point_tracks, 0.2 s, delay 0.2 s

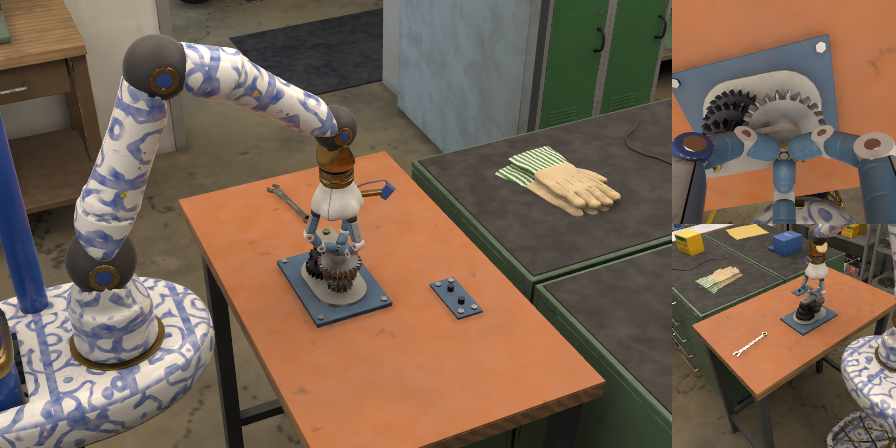R 5 48 1647, 3 82 57, -34 54 -77, 8, tips 0 -12 133, 11 6 133, -10 6 132. Base. Camera 1078, -2 -82 -57
0: (336.1, 193.6, 1.579)
1: (340.4, 244.9, 1.658)
2: (335.1, 253.7, 1.637)
3: (0.000, -0.012, 0.133)
4: (0.011, 0.006, 0.133)
5: (-0.010, 0.006, 0.132)
base: (0.000, 0.000, 0.000)

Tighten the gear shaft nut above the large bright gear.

0: (335.5, 192.4, 1.579)
1: (339.0, 245.1, 1.655)
2: (335.3, 251.3, 1.640)
3: (0.000, -0.006, 0.129)
4: (0.003, 0.001, 0.128)
5: (-0.001, 0.001, 0.126)
